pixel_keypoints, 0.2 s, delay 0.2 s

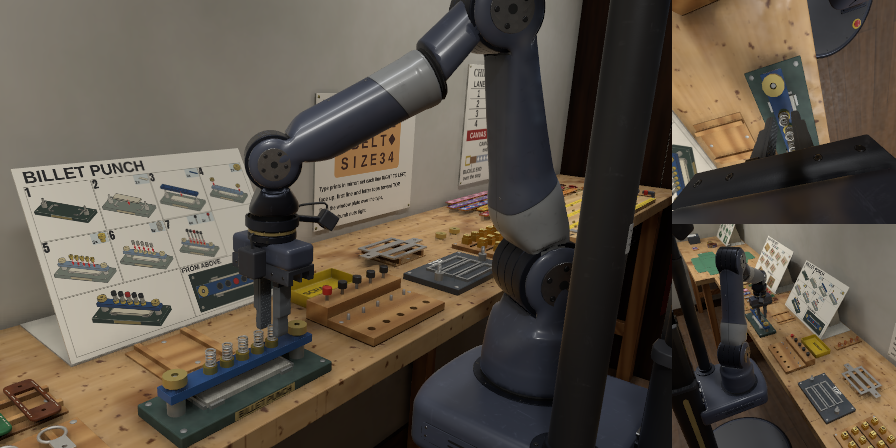R -87 135 769, -3 97 26, 74 20 -64, 23. Base. Camera 413, 3 -97 -26

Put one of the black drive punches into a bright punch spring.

R450481536438596536461611533 B500500500
